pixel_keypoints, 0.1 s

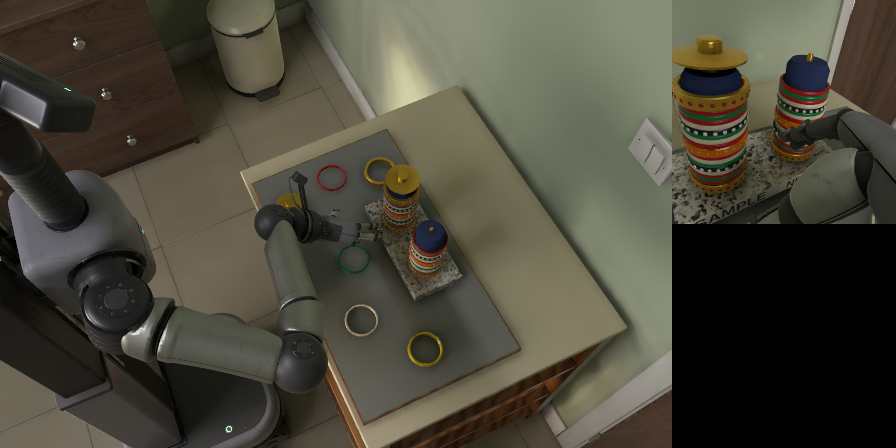R 44 -6 1345, 39 -16 91, 88 36 -32, 81, tips 13 -10 103, 20 85 106, 5 89 105, -8 34 55. Base. Camera 2117, -5 -47 -88

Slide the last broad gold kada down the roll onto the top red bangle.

R491477536490453533534474536t500500500i500503499m500500500r500500500 B500500500
